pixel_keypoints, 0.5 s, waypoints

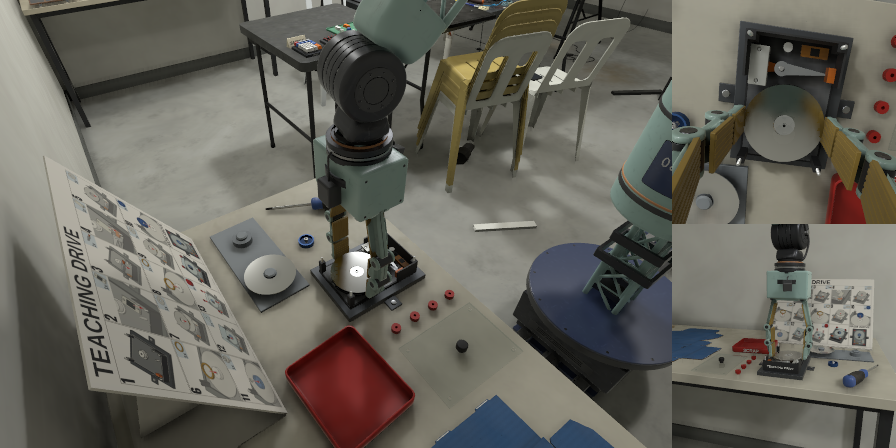R 37 73 705, 2 74 68, 55 56 -62, 93. Base. Camera 1360, -3 -73 -68

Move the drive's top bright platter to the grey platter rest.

R521475486503526484538581492 B500500500
